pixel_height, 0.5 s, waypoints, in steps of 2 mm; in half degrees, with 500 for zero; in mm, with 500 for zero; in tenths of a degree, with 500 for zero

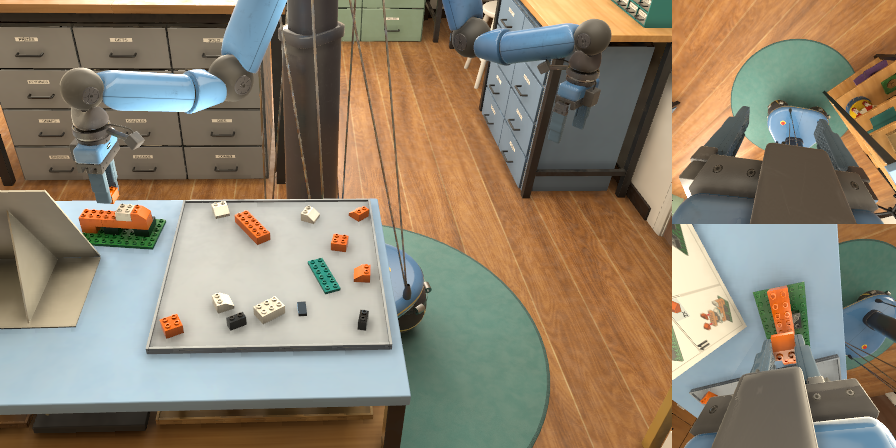R -445 732 1063, 1 100 0, 8 0 100, 30. L 560 714 1330, 0 100 0, -74 0 -67, 94. Base. Camera 1698, 1 60 80, 100 -2 0

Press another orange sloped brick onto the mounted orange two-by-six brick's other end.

R105196476500500501470 L566129492 B500500500
